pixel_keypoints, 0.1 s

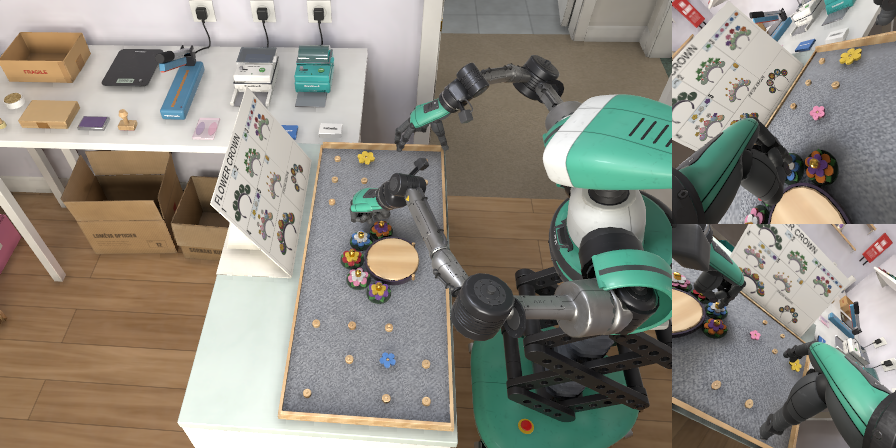R 223 -202 1523, 4 65 76, -100 -3 9, 96, tips 15 -12 123, 24 106 124, 7 106 126, -10 40 66, -21 39 59. L 86 -9 1469, 5 65 76, 82 41 -40, 0, tips 21 -44 80, 17 -49 125, 6 -44 74, -10 -40 66, -22 -39 60. Base. Camera 1190, -5 -65 -76

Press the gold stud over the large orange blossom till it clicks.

R587329501607384501562383501t500500500i500500500m500500500r500500500l500500500 L542439506545491505539486505t501500500i500501500m500500501r500500500l500500501 B500500500
